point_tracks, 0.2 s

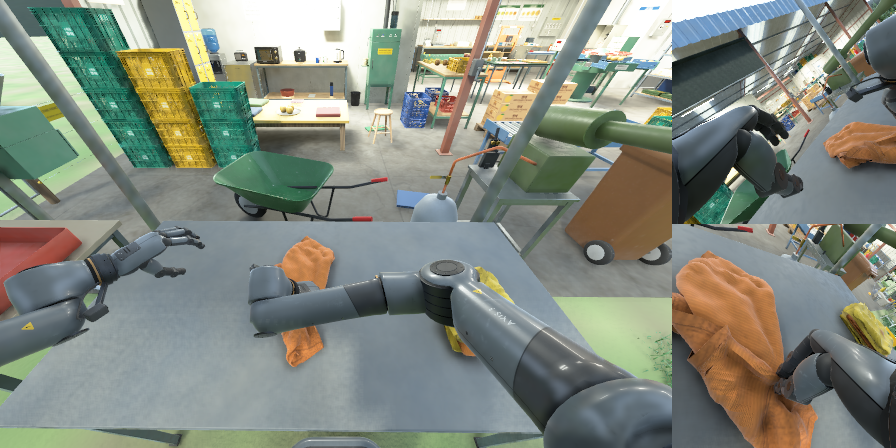R -97 244 655, -13 79 60, 80 -27 53, 0, tips 15 37 124, 24 49 125, 6 50 126, -13 48 121. L -371 83 563, 34 30 89, -48 87 -11, 60, tips 17 -8 124, 27 -85 124, 6 -85 124, -16 -85 121. Base. Head 0 42. Camera 670, 0 -74 -67
0: (303.9, 280.4, 0.582)
1: (298.8, 308.0, 0.649)
2: (304.9, 304.8, 0.660)
3: (0.015, 0.037, 0.124)
4: (0.024, 0.049, 0.125)
5: (0.006, 0.050, 0.126)
6: (-0.013, 0.048, 0.121)
10: (132.8, 246.3, 0.456)
11: (178.5, 270.4, 0.559)
12: (196.0, 242.1, 0.568)
13: (0.017, -0.008, 0.124)
14: (0.027, -0.085, 0.124)
15: (0.006, -0.085, 0.124)
16: (-0.016, -0.085, 0.121)
base: (0.000, 0.000, 0.000)
head: (-0.001, 0.733)

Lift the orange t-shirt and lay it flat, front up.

0: (303.6, 275.9, 0.570)
1: (299.7, 304.3, 0.638)
2: (305.6, 300.8, 0.649)
3: (0.023, 0.078, 0.101)
4: (0.022, 0.026, 0.112)
5: (0.006, 0.035, 0.117)
10: (132.8, 246.3, 0.456)
11: (178.4, 270.5, 0.559)
12: (196.0, 242.0, 0.568)
15: (0.006, -0.086, 0.124)
